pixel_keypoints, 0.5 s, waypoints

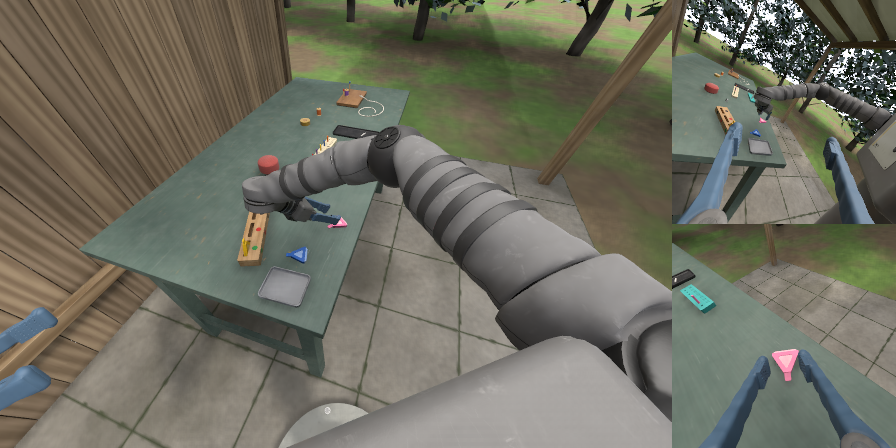R -20 -32 789, 63 15 77, 55 62 -57, 44. L -377 153 318, 68 -49 54, 70 22 -68, 124. Camera 625, 0 -67 -74

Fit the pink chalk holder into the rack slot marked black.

R465476517487480514498498514 L096814500
